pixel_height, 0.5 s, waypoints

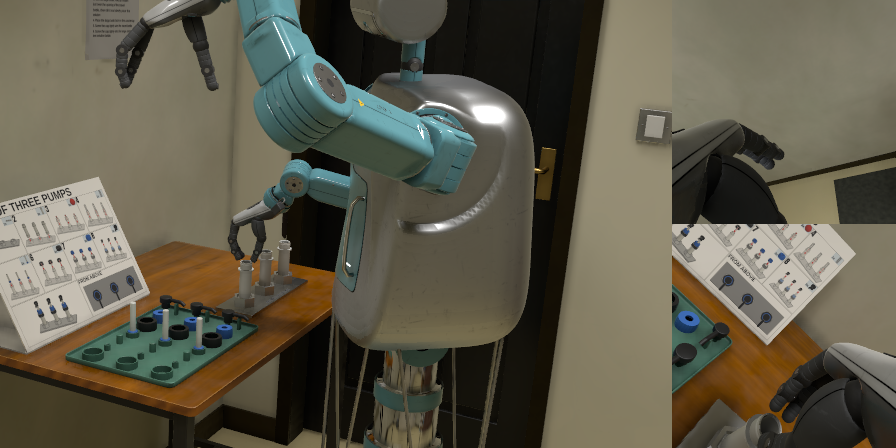R -161 630 2023, -1 100 1, -92 -1 39, 21, tips 15 28 124, 22 64 125, 4 65 125. L -221 156 1294, 0 100 0, 99 0 11, 96, tips 15 12 123, 21 -106 124, 4 -106 125. Base. Camera 761, 2 26 97, 100 -7 0

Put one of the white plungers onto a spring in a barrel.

R240256136500500500495t501505499i499498500m500499500 L168079605 B500500500
